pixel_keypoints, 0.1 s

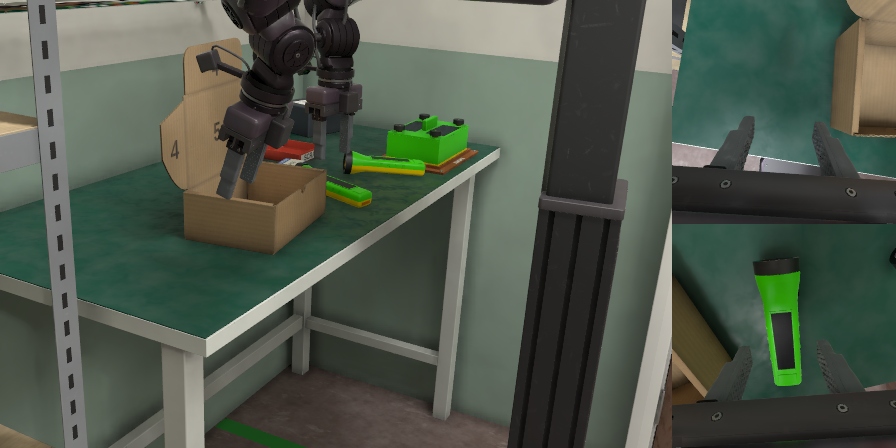R -7 -140 1488, -4 94 34, 64 -23 73, 62. L -136 -59 1085, -33 81 49, 37 -37 85, 56. Base. Camera 458, 4 -94 -33

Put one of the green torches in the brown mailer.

R498299502 L425320500414422500387448500 B500500500
